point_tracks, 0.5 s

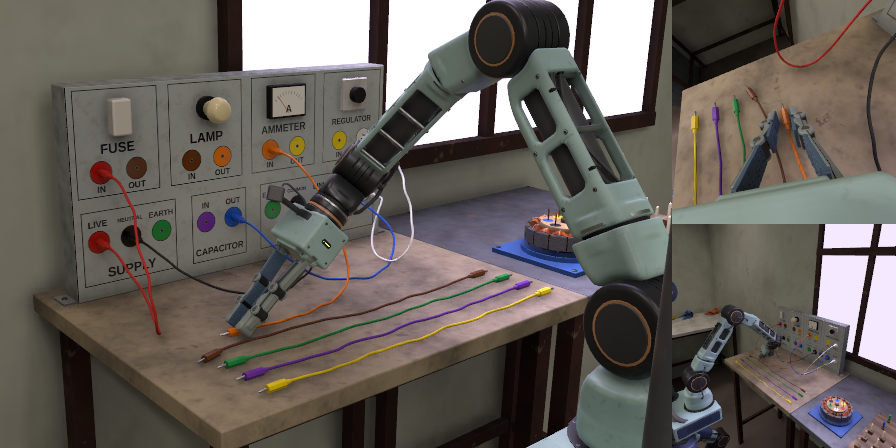R -131 135 1251, -61 78 -17, -54 -24 81, 21. Base. Camera 504, 2 -96 -28
0: (295.0, 251.5, 1.271)
1: (250.7, 321.2, 1.234)
2: (237.8, 311.9, 1.267)
base: (0.000, 0.000, 0.000)

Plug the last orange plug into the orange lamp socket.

0: (294.4, 251.5, 1.271)
1: (246.7, 318.7, 1.242)
2: (240.4, 314.2, 1.259)
